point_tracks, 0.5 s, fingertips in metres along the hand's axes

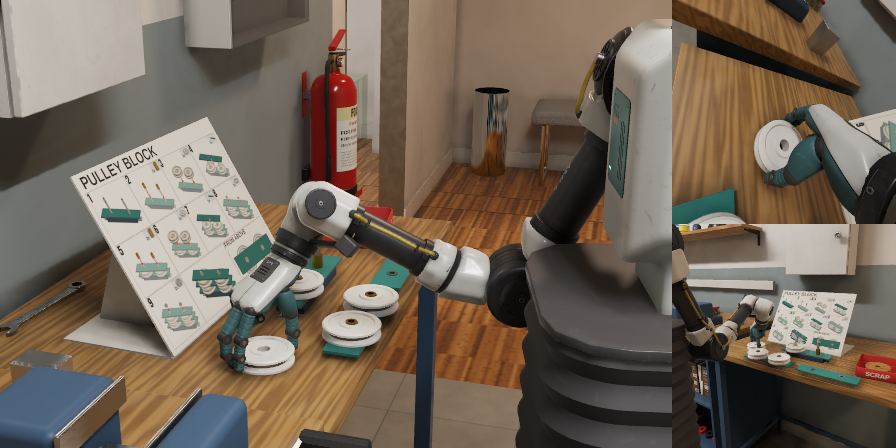R -103 185 1355, 0 94 33, -79 21 -58, 83, tips 15 -1 124, 24 97 126, 6 98 125, -10 40 58, -21 40 53. Base. Camera 1485, 0 -95 -33
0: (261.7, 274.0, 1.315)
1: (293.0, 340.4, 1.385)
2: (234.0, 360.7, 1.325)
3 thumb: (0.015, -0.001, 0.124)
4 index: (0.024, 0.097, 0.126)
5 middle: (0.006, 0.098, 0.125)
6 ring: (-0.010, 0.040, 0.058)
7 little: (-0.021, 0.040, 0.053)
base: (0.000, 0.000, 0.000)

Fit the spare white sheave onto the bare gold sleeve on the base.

0: (256.7, 213.5, 1.334)
1: (285.3, 284.6, 1.395)
2: (231.6, 296.8, 1.352)
3 thumb: (0.015, 0.019, 0.125)
4 index: (0.023, 0.087, 0.127)
5 middle: (0.006, 0.086, 0.125)
6 ring: (-0.010, 0.042, 0.057)
7 little: (-0.021, 0.041, 0.051)
